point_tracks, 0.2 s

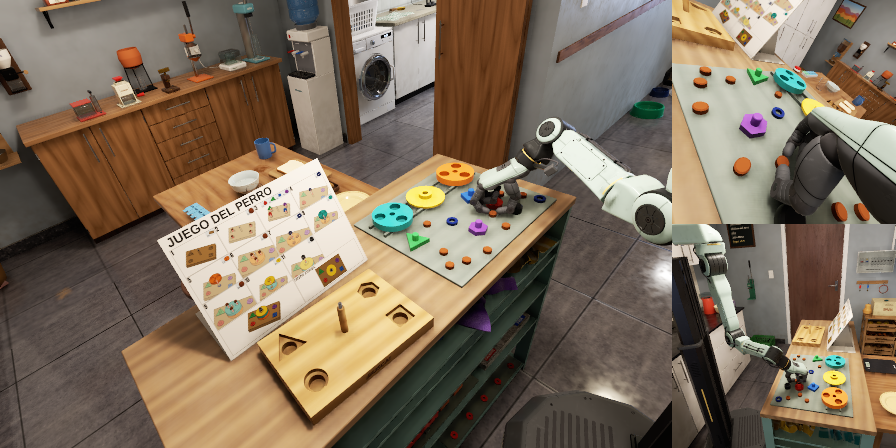R 449 -29 1076, 9 86 50, -94 -9 33, 6, tips 22 37 128, 24 72 130, 8 53 83, -13 49 74. Base. Camera 1590, -13 -79 -59
0: (496.2, 174.4, 1.016)
1: (495.8, 213.4, 1.072)
2: (486.1, 212.6, 1.081)
3: (0.022, 0.037, 0.128)
4: (0.024, 0.072, 0.130)
5: (0.008, 0.053, 0.083)
6: (-0.013, 0.049, 0.074)
base: (0.000, 0.000, 0.000)

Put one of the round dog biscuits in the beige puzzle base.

0: (495.9, 169.3, 1.005)
1: (495.0, 209.0, 1.061)
2: (486.3, 208.3, 1.069)
3: (0.022, 0.039, 0.128)
4: (0.024, 0.070, 0.130)
